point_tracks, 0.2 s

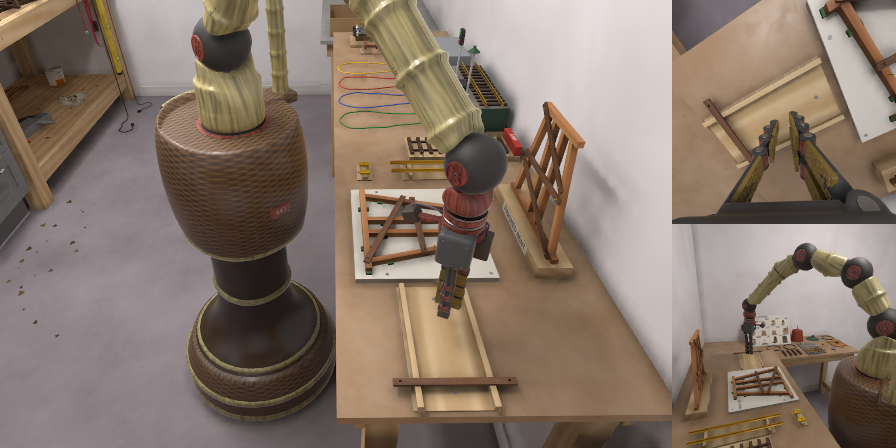R 190 135 811, 1 78 63, 43 -57 70, 17. Camera 690, -1 -78 -63
0: (456.5, 249.6, 0.735)
1: (442.9, 309.2, 0.798)
2: (448.7, 294.3, 0.824)

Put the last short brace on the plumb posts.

0: (464.6, 275.6, 0.696)
1: (452.5, 337.1, 0.756)
2: (453.3, 319.3, 0.785)
